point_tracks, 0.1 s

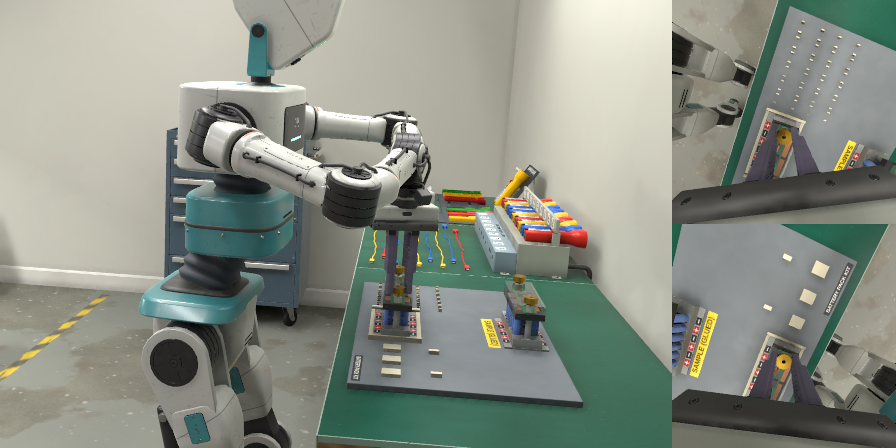R 124 124 1669, -5 98 19, -98 -2 -18, 25. L 137 92 1835, -5 98 19, 91 -3 41, 25. Base. Camera 554, 5 -98 -19
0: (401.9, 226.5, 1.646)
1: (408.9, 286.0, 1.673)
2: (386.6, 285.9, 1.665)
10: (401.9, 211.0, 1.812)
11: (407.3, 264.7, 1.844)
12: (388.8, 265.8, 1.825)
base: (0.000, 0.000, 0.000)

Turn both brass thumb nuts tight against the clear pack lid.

0: (401.9, 226.5, 1.646)
1: (406.9, 286.1, 1.672)
2: (388.7, 285.9, 1.666)
10: (401.8, 211.0, 1.811)
11: (405.9, 265.0, 1.841)
12: (390.1, 265.7, 1.827)
